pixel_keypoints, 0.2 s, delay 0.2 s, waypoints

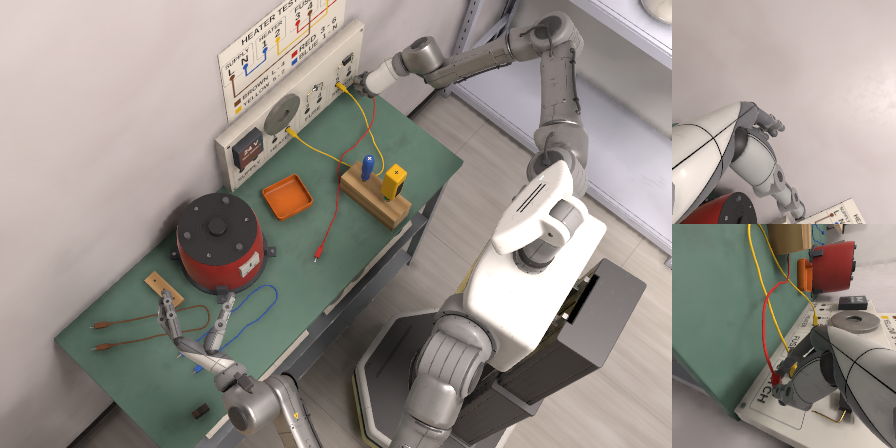R 67 -402 2011, -52 -22 82, -65 72 -22, 0, tips 17 38 134, 23 60 136, 7 49 67, -11 47 59. L -262 141 1351, 1 -97 26, 100 2 2, 104, tips 9 10 133, 25 -112 135, 7 -113 135, -11 -113 131. Base. Camera 1755, 6 -40 -92

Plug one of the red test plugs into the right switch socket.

R546292500524287499521290500t502519493i499481492m500500500r500500500 L359704500 B500500500
